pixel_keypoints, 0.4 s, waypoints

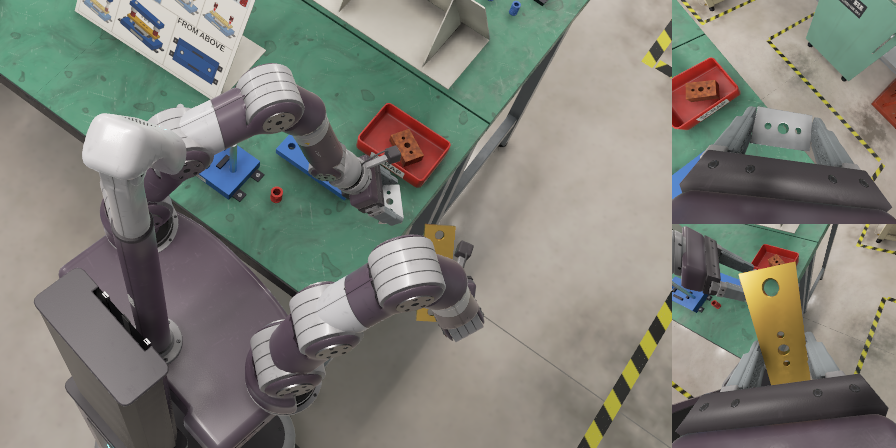R 183 92 1685, -7 -25 97, 99 6 9, 56. L 111 -47 1834, 57 31 76, 9 90 -43, 76. Base. Camera 1802, 11 -43 -89

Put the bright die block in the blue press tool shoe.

R610605499581572499616575498 L521433499557492500551435498 B498501516
